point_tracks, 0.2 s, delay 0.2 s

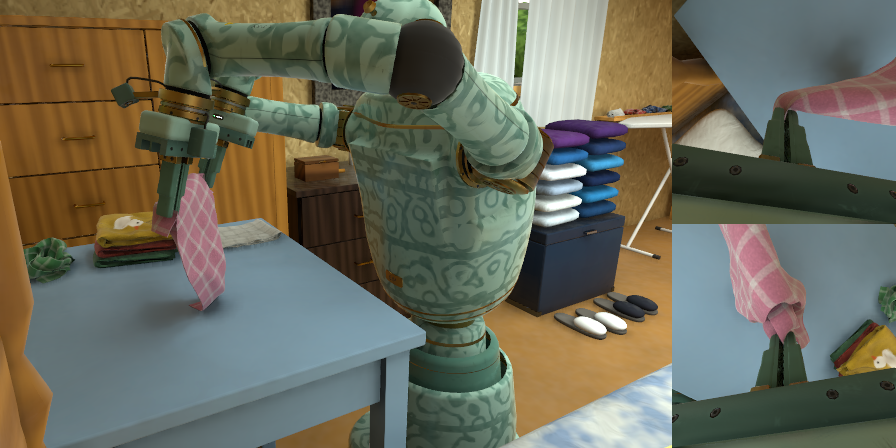R -222 -76 850, -30 95 9, -95 -31 10, 3. L -225 -23 671, -22 96 17, 32 -9 94, 3. Base. Camera 1204, -1 -95 -30
0: (224.5, 110.5, 0.839)
1: (211.0, 180.7, 0.848)
2: (198.6, 176.7, 0.851)
10: (182.6, 117.4, 0.651)
11: (172.8, 205.8, 0.681)
12: (162.1, 206.8, 0.660)
base: (0.000, 0.000, 0.000)

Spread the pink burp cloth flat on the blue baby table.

0: (200.8, 96.2, 0.808)
1: (184.2, 168.6, 0.813)
2: (172.1, 164.6, 0.811)
10: (173.6, 93.9, 0.615)
11: (156.4, 186.9, 0.644)
12: (148.0, 187.9, 0.619)
